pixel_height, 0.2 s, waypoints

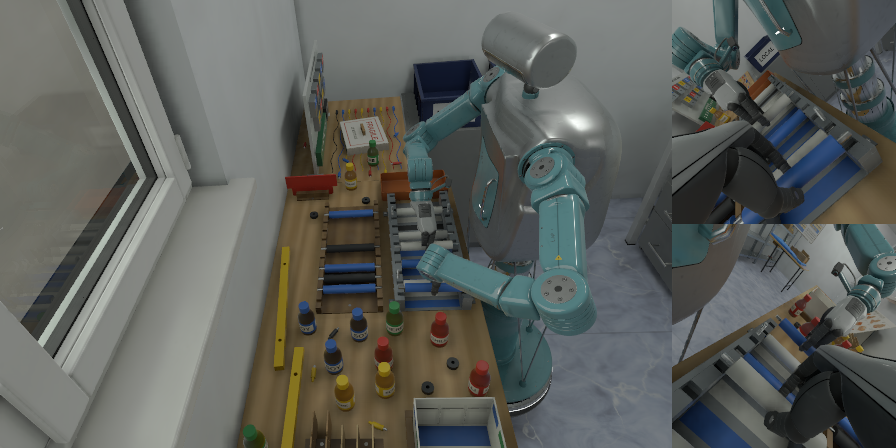R 180 941 962, -1 100 0, -3 0 -100, 9, tips 15 30 124, 15 64 125, 6 44 63. L 173 940 801, 0 100 -1, -4 -1 -100, 10, tips 15 -29 125, 16 -63 126, 6 -45 62. Base. Camera 1013, -6 65 75, 100 9 0

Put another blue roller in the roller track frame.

R426245067500501500491t502519494i503482493m500500500 L432286068501500498490t502478493i502521492m500500500 B500500500
